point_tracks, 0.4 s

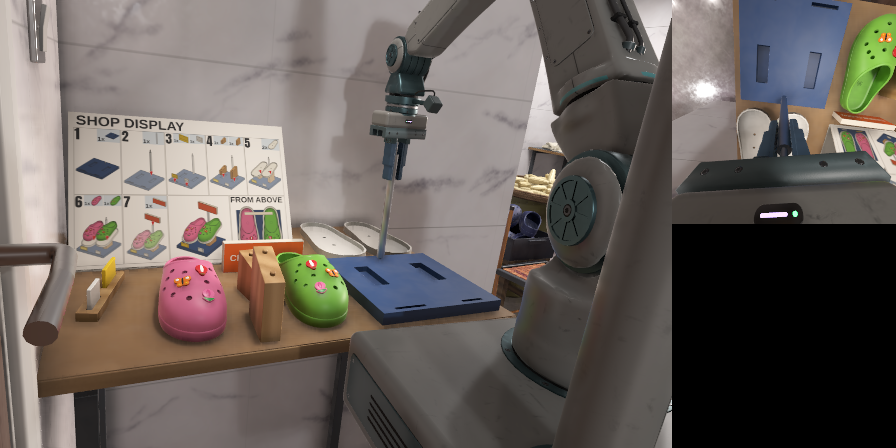R 114 -102 964, -11 96 27, -80 8 -60, 16. Camera 1159, 11 -96 -27
0: (400.1, 112.2, 0.932)
1: (397.8, 172.5, 0.975)
2: (385.1, 172.8, 0.954)

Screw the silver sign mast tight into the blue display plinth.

0: (399.3, 112.2, 0.934)
1: (398.5, 173.3, 0.966)
2: (384.1, 172.0, 0.964)
